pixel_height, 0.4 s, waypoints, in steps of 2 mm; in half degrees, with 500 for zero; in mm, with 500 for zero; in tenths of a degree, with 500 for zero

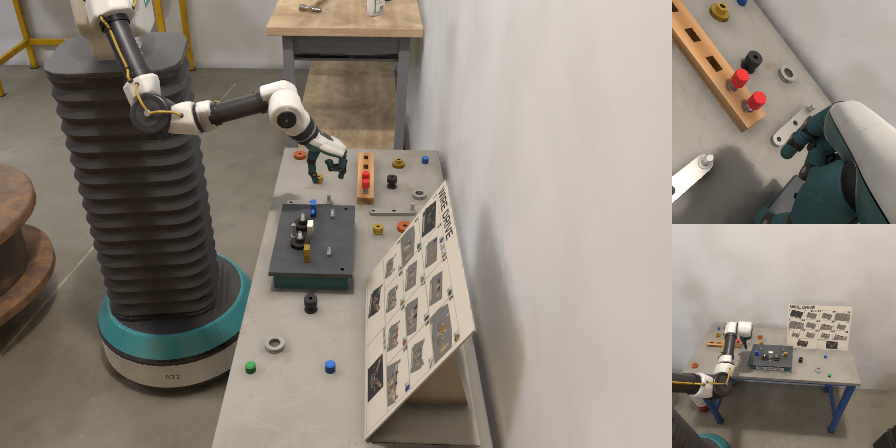R -21 777 1333, -1 100 0, 94 1 34, 32, tips 15 14 124, 15 79 126, 7 44 74, -10 41 64, -22 40 58. Base. Camera 1696, 0 57 82, 100 0 0

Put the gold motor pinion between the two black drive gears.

R350159447500500500499t500500500i500501500m500500500r500500503l501499502 B500500500
